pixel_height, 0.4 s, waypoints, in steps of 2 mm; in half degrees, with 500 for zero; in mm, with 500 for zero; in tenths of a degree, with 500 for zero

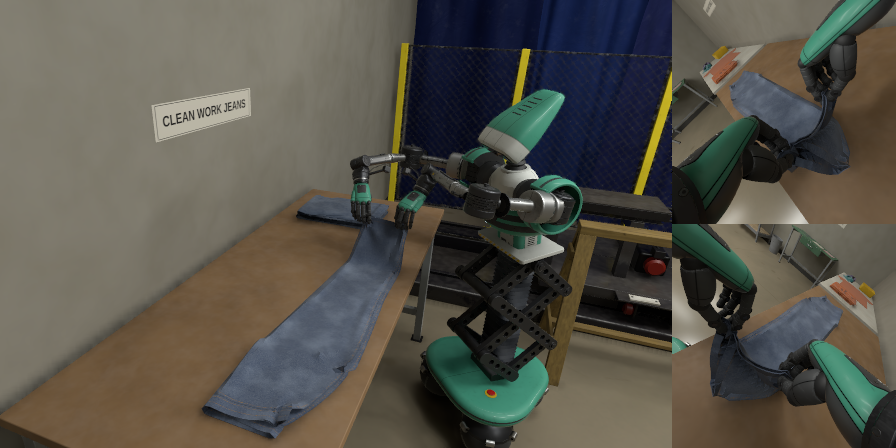R 144 656 1619, 13 99 -1, -7 0 -100, 0, tips 16 50 120, 22 60 127, 4 53 124, -13 50 121, -28 52 109. L 272 656 1575, -9 99 7, 70 1 71, 0, tips 19 -46 122, 21 -60 127, 5 -56 125, -13 -50 122, -27 -52 109. Base. Camera 1620, 1 39 92, 100 -4 0

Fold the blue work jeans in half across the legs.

R366218482t501507497i498485495m500496498r500500500l500500500 L401224482t498488495i499515495m500505498r500500500l500500500 B518522500
